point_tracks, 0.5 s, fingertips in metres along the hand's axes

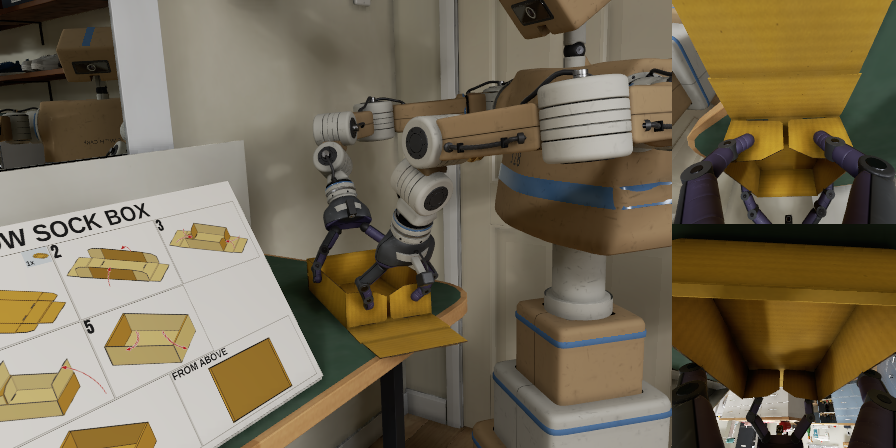R 47 90 1131, 23 91 -36, 95 -12 30, 126, tips 0 -85 139, 0 82 141. L 93 123 999, -11 75 65, -94 12 -30, 67, tips 0 42 143, 0 -42 144. Base. Camera 379, -6 -98 -21
0: (345.4, 213.1, 1.174)
1: (322.8, 277.1, 1.109)
2: (396.5, 265.8, 1.152)
3 thumb: (0.000, -0.085, 0.139)
4 index: (0.000, 0.082, 0.141)
10: (405.3, 244.5, 0.922)
11: (367.2, 302.3, 0.986)
12: (415.6, 293.9, 1.013)
13 thumb: (0.000, 0.042, 0.143)
14 index: (0.000, -0.042, 0.144)
base: (0.000, 0.000, 0.000)

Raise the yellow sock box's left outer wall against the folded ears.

0: (346.1, 213.8, 1.172)
1: (323.8, 277.8, 1.107)
2: (397.2, 266.7, 1.151)
3 thumb: (0.000, -0.069, 0.145)
4 index: (0.000, 0.058, 0.149)
10: (409.2, 242.0, 0.907)
11: (378.9, 300.3, 0.975)
12: (415.3, 300.9, 0.981)
13 thumb: (0.000, 0.029, 0.130)
14 index: (0.000, -0.028, 0.130)
